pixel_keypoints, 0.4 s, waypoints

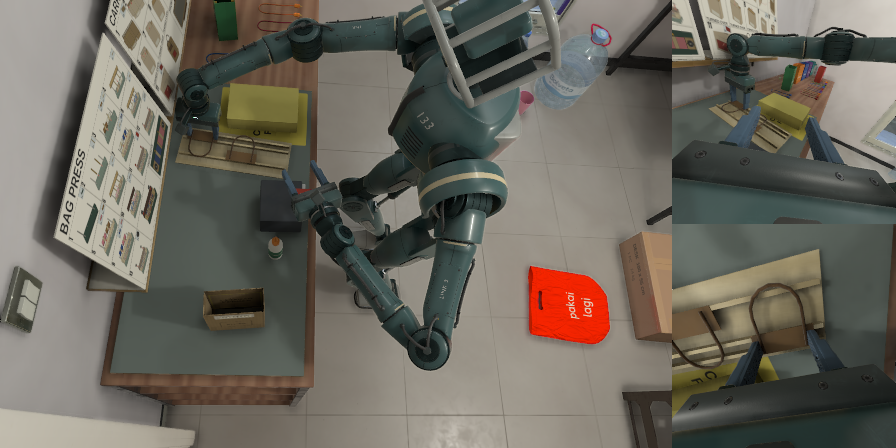R -376 -257 1404, -12 39 91, -99 -14 -7, 63. L -87 -128 1202, -43 -80 42, 90 -34 28, 64. Base. Camera 1259, 12 -39 -91

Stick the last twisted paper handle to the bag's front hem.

R368322495387364495360357495 L484478500 B500500500
